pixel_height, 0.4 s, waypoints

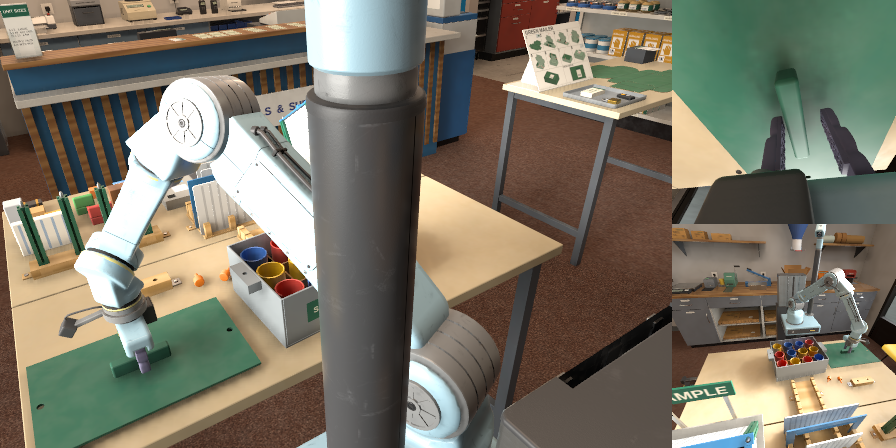R -370 624 656, 1 100 1, 54 0 -84, 37. Base. Camera 661, -1 50 87, 100 3 0

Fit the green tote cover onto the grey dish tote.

R138353030500500500501 B500500500
